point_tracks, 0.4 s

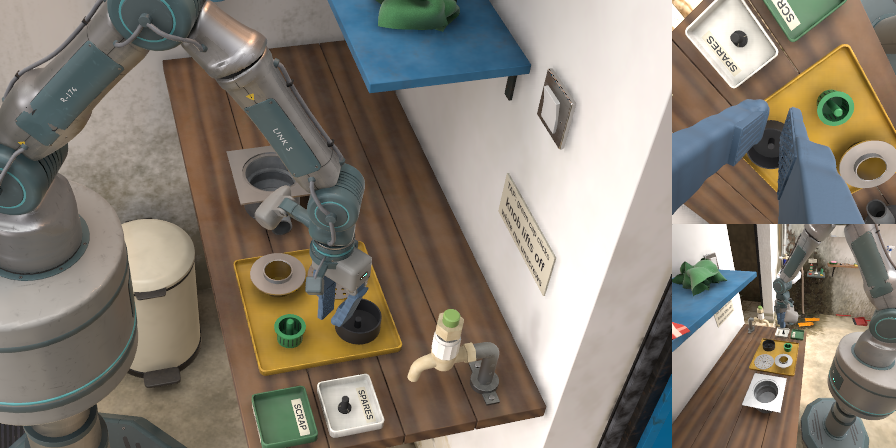R -11 138 1576, -5 71 70, -78 -46 42, 15. Camera 2176, 5 -71 -71
0: (331.3, 257.8, 1.492)
1: (336.4, 314.7, 1.569)
2: (319.3, 303.8, 1.584)

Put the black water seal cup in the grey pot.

0: (353.7, 244.3, 1.565)
1: (359.3, 297.2, 1.645)
2: (340.1, 290.2, 1.654)
